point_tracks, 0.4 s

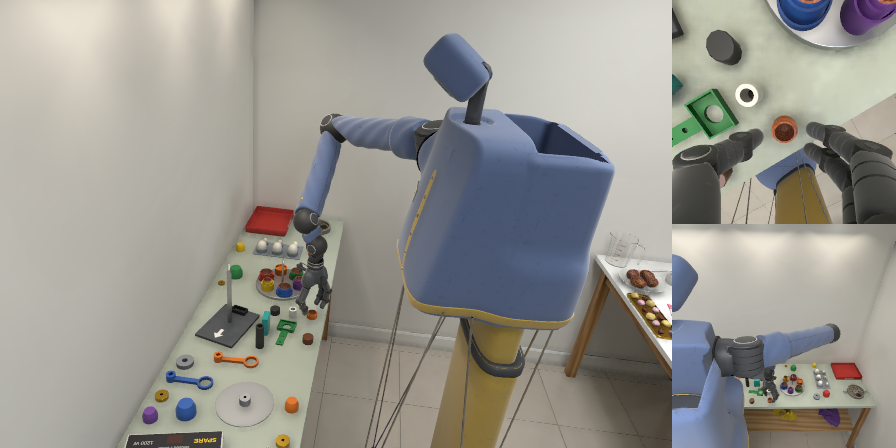R -88 310 1898, -8 89 46, 68 -29 68, 54, tips 0 -38 177, 15 38 178, -15 37 178. Base. Camera 1979, 8 -89 -46
0: (313.4, 278.5, 1.843)
1: (304.6, 309.0, 1.873)
2: (318.4, 301.2, 1.923)
3: (0.000, -0.038, 0.177)
4: (0.015, 0.038, 0.178)
5: (-0.015, 0.037, 0.178)
base: (0.000, 0.000, 0.000)

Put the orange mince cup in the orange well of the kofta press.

0: (313.1, 284.2, 1.856)
1: (304.8, 313.9, 1.888)
2: (317.3, 306.8, 1.934)
3: (0.000, -0.035, 0.176)
4: (0.015, 0.035, 0.178)
5: (-0.015, 0.034, 0.178)
